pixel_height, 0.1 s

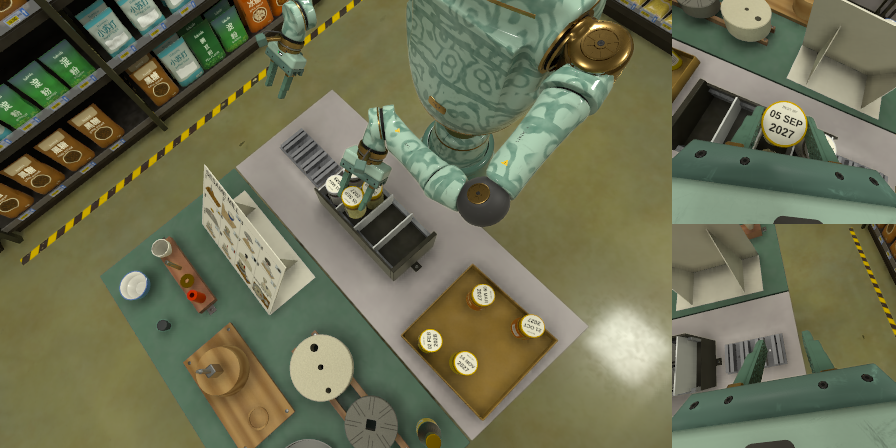R -302 957 741, -49 77 -42, -65 0 76, 50. L -89 959 393, -41 74 -53, -79 0 62, 55. Base. Camera 1173, -13 94 32, 99 13 0

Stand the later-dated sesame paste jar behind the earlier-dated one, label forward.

R275087217 L349195216500501501492 B500500500
